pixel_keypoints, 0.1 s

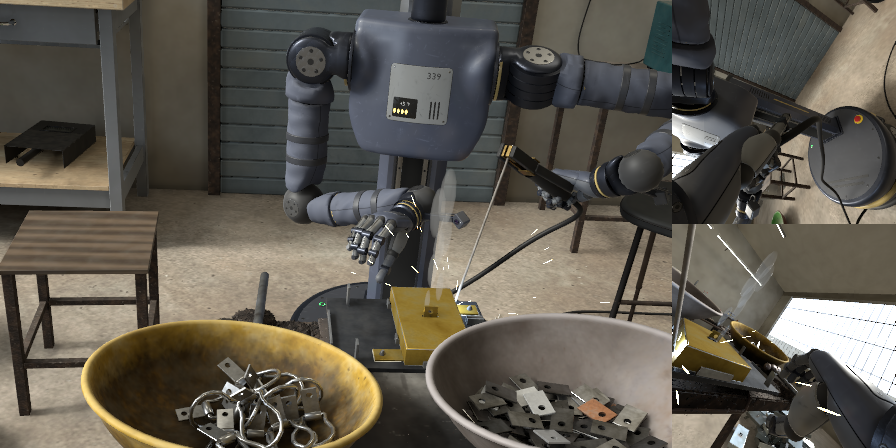R 70 77 1385, -40 85 -35, -34 -49 -80, 55, tips 15 12 124, 21 82 125, 4 82 125, -12 82 121, -28 85 109. L 412 -11 1496, -54 71 44, 17 61 -77, 0, tips 63 -97 79, 22 -42 62, 5 -44 80, -11 -35 71, -29 -46 76. Base. Camera 1296, 6 -91 -42

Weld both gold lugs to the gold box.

R562478500t500500500i500500500m500500500r500500500l500500500 L752422500712495500708486500t502502501i500499498m500500495r500499497l500500498 B500500500
